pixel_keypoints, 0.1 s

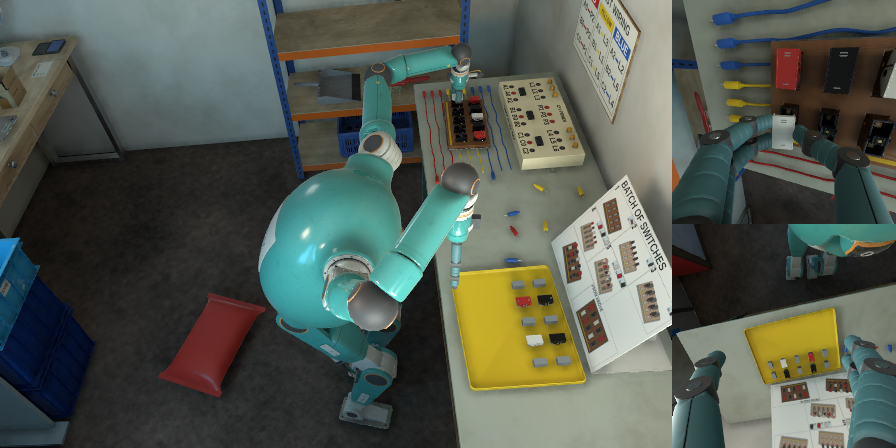R 271 71 1295, 12 66 74, 17 -75 64, 126, tips 0 -75 146, 12 74 147, -12 74 147. L 448 -471 2115, 14 39 91, -3 92 -39, 17, tips 0 16 144, 12 -17 146, -12 -17 146. Base. Camera 2188, -12 -66 -74

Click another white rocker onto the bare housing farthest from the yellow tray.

L621280501620313503619306500t500473486i500524490m500524490 B500500500
